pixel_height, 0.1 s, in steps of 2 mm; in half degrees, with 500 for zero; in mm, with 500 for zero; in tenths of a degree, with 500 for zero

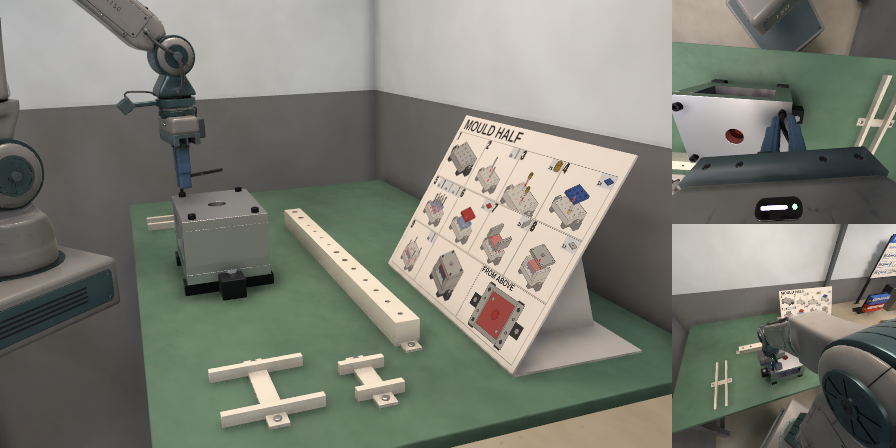R -288 256 1156, 1 100 -1, -46 1 89, 10. Base. Camera 1263, -1 29 96, 100 3 0

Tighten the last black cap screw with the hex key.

R184180503500489501490 B500500500
